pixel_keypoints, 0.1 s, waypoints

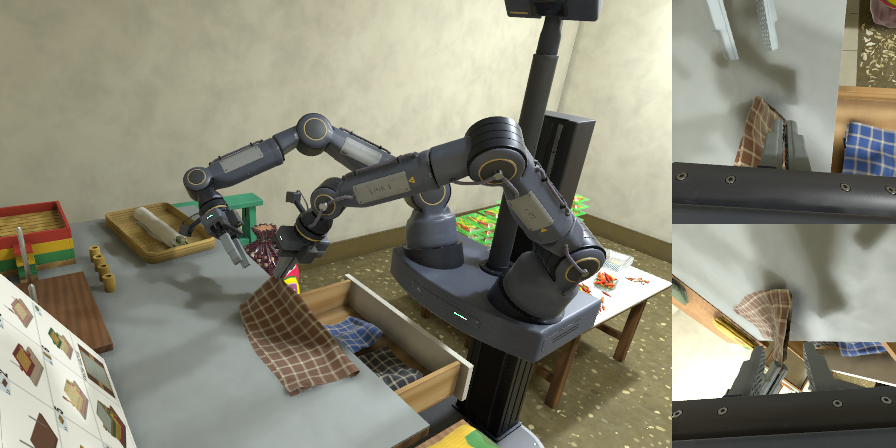R -218 83 1078, 51 80 -31, 20 24 95, 40. L -122 104 1035, -51 70 51, 75 6 66, 3. Base. Camera 1390, 7 -92 -39

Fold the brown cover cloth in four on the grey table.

R387498495405556492417562491 L470514500447569498441569502 B500500500
